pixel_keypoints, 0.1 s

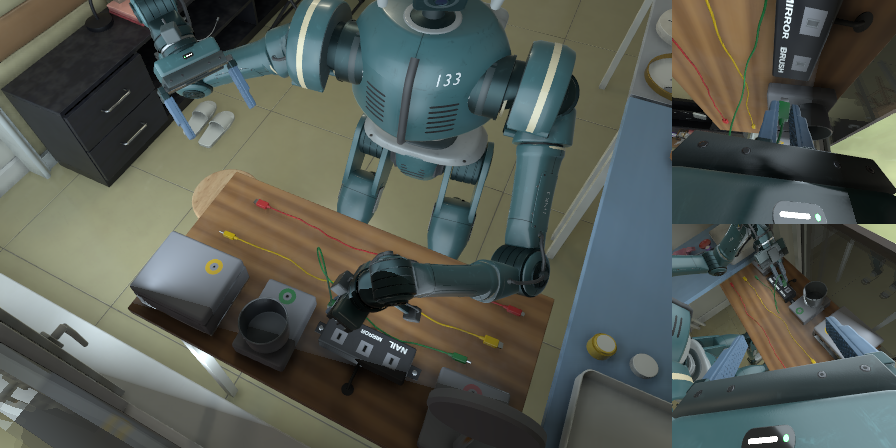R -202 -188 839, 49 85 19, -79 52 -31, 110. L 1 151 877, -39 33 86, -52 69 -50, 16. Base. Camera 936, -3 -55 -83

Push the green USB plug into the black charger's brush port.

R347244500416314500351364500 L534630508503652512508638503 B500500500
